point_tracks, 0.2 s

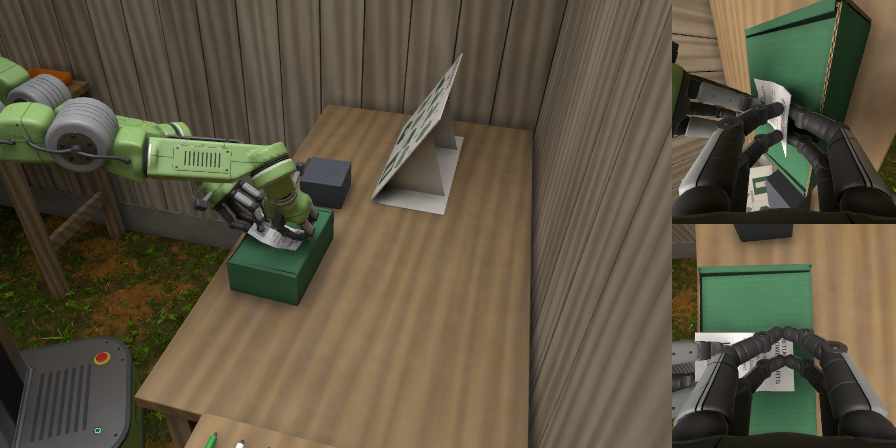R -80 10 1216, 15 45 88, 95 19 -25, 0, tips 19 -8 145, 18 5 146, -18 7 144, -18 -5 144. L -165 0 1224, 70 67 23, -64 46 62, 0, tips 18 7 146, 18 -8 146, -18 -8 146, -18 6 146. Base. Camera 1640, 0 -79 -61
0: (285.6, 201.0, 1.110)
1: (293.8, 226.8, 1.219)
2: (302.4, 228.5, 1.214)
3: (0.019, -0.008, 0.145)
4: (0.018, 0.005, 0.146)
5: (-0.018, 0.007, 0.144)
6: (-0.018, -0.005, 0.144)
10: (217.9, 185.0, 1.197)
11: (256.7, 225.0, 1.231)
12: (261.8, 220.8, 1.218)
13: (0.018, 0.007, 0.146)
14: (0.018, -0.008, 0.146)
15: (-0.018, -0.008, 0.146)
16: (-0.018, 0.006, 0.146)
base: (0.000, 0.000, 0.000)

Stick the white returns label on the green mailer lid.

0: (285.1, 206.3, 1.118)
1: (292.8, 231.1, 1.226)
2: (301.4, 233.0, 1.221)
3: (0.019, -0.006, 0.145)
4: (0.018, 0.001, 0.145)
5: (-0.018, 0.005, 0.144)
6: (-0.018, -0.001, 0.144)
10: (218.5, 185.2, 1.197)
11: (256.4, 225.9, 1.232)
12: (263.0, 220.5, 1.216)
13: (0.018, 0.013, 0.146)
14: (0.018, -0.014, 0.146)
15: (-0.018, -0.014, 0.146)
16: (-0.018, 0.013, 0.145)
